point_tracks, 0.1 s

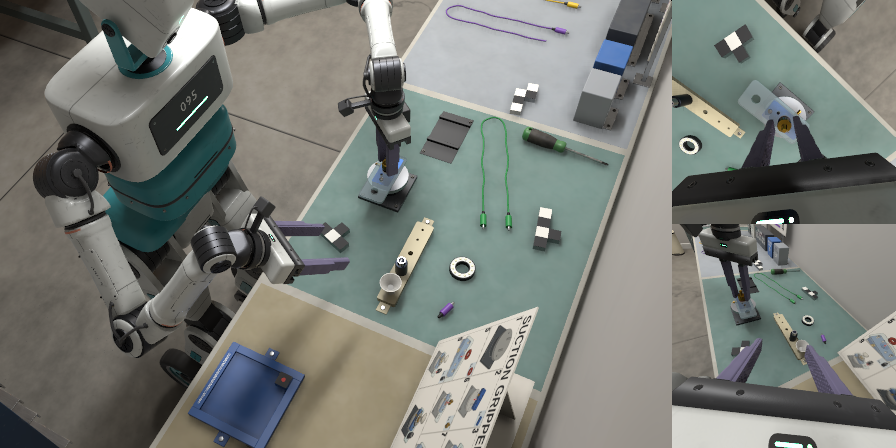R -14 42 1276, 70 1 71, 52 68 -52, 80. L 113 -133 1495, 7 57 82, -36 -75 56, 35. Base. Camera 1243, -6 -57 -82
0: (278.7, 246.8, 1.190)
1: (314.1, 227.3, 1.301)
2: (341.7, 264.7, 1.250)
10: (386.4, 123.9, 1.397)
11: (381.9, 153.3, 1.510)
12: (392.1, 170.7, 1.480)
base: (0.000, 0.000, 0.000)

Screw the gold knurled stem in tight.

0: (278.7, 246.8, 1.190)
1: (314.1, 227.3, 1.301)
2: (341.7, 264.6, 1.250)
10: (386.3, 123.8, 1.398)
11: (377.3, 155.6, 1.508)
12: (396.5, 167.7, 1.484)
